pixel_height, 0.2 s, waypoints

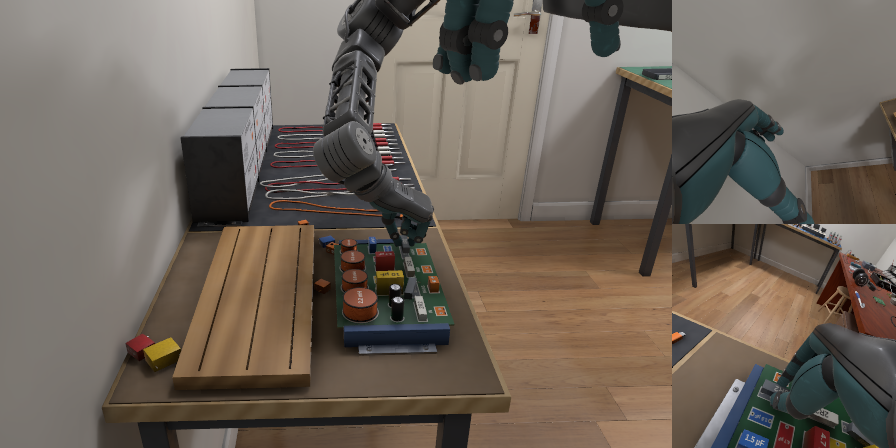R 117 462 842, 1 97 24, 100 -1 -1, 1, tips 16 35 124, 16 57 125, 6 45 63, -10 43 56. L 118 55 339, 0 100 0, 90 0 43, 96, tips 15 12 123, 21 -106 124, 4 -106 125, -13 -107 122. Base. Camera 514, 0 45 89, 100 1 0

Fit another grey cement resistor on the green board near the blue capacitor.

R405239051499499500499t501513496i502487495m500500500r500500500 B500500500
